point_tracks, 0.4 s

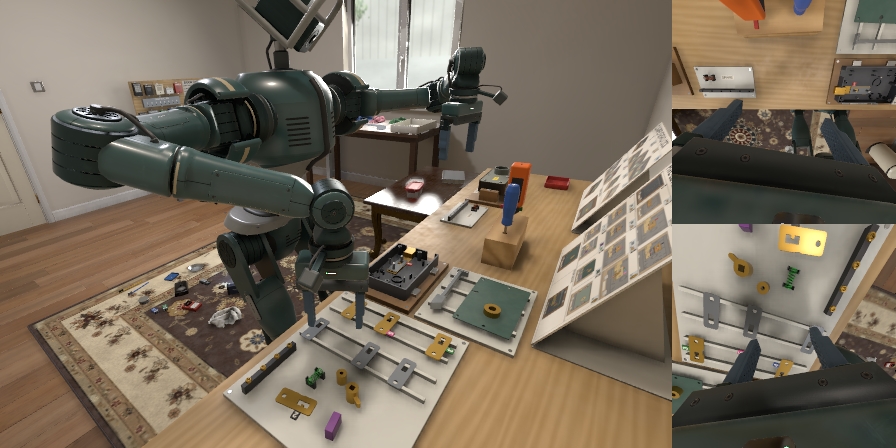R -1 160 576, 4 90 42, -99 -1 11, 69. L 314 -189 885, 3 91 42, -77 29 -57, 110. Base. Camera 454, -3 -91 -42
0: (331.4, 256.2, 0.526)
1: (360.8, 318.9, 0.571)
2: (308.2, 316.5, 0.581)
10: (462.3, 101.1, 0.834)
11: (441.4, 154.5, 0.848)
12: (469.9, 146.0, 0.922)
base: (0.000, 0.000, 0.000)

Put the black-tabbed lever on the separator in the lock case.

0: (296.4, 291.1, 0.456)
1: (329.9, 367.2, 0.489)
2: (277.4, 348.9, 0.524)
10: (462.3, 101.1, 0.834)
11: (441.4, 154.5, 0.848)
12: (470.0, 145.9, 0.922)
